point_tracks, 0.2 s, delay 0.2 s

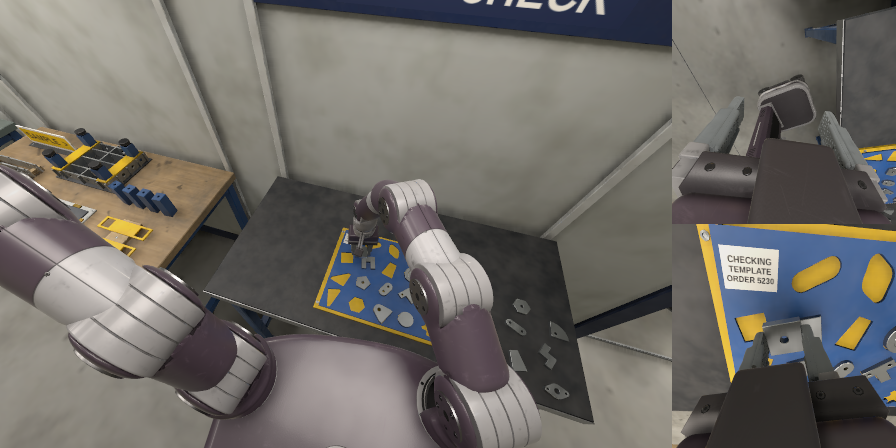R 88 93 937, 1 60 80, 100 4 -3, 42. L -427 236 669, 0 60 80, 65 -61 46, 94. Base. Camera 873, 0 -60 -80
0: (362.7, 229.8, 0.841)
1: (351.2, 249.0, 0.938)
2: (368.9, 249.8, 0.936)
10: (137.4, 299.3, 0.573)
11: (186.0, 300.1, 0.695)
12: (143.4, 335.1, 0.643)
base: (0.000, 0.000, 0.000)

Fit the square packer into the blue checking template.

0: (347.8, 228.5, 0.848)
1: (338.9, 247.6, 0.945)
2: (353.8, 248.2, 0.944)
10: (137.4, 299.4, 0.573)
11: (186.1, 300.1, 0.695)
12: (143.5, 335.1, 0.643)
